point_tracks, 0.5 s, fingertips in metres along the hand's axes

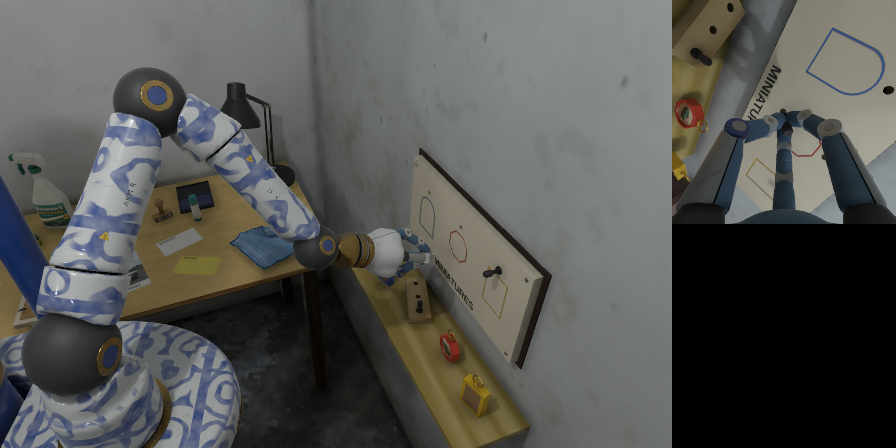R 171 61 938, 81 9 57, 40 -81 -44, 0, tips 0 -6 145, 8 6 146, -7 4 146. Base. Camera 820, -4 -79 -62
0: (376.2, 251.0, 0.869)
1: (421.2, 258.7, 0.942)
2: (426.3, 250.6, 0.933)
3 thumb: (0.000, -0.006, 0.145)
4 index: (0.008, 0.006, 0.146)
5 middle: (-0.007, 0.004, 0.146)
base: (0.000, 0.000, 0.000)

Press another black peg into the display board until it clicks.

0: (370.4, 255.1, 0.857)
1: (426.3, 255.4, 0.915)
2: (432.2, 228.5, 0.878)
3 thumb: (0.000, 0.020, 0.125)
4 index: (-0.029, -0.017, 0.106)
5 middle: (0.031, -0.016, 0.106)
